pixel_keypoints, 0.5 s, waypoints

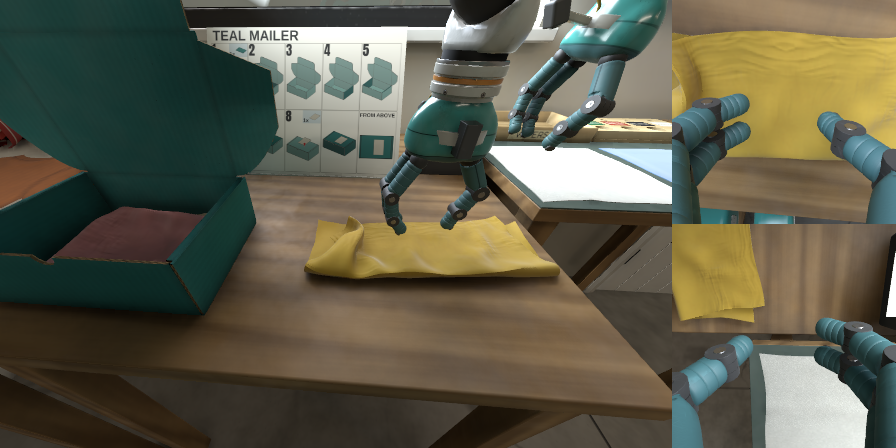R 293 -135 339, -22 78 59, 1 -61 80, 45, tips 0 -32 146, 12 31 146, -12 30 147. L 118 -7 314, -1 79 62, 100 0 1, 49, tips 0 34 145, 12 -33 146, -12 -33 146. Base. Head -12 38. Camera 241, 0 -79 -61

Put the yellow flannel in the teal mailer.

R776196497718366491685346503t500500500i500500500m500500500 L615362509614498507560498507t500500500i500500500m500501500 B500500500 E498496
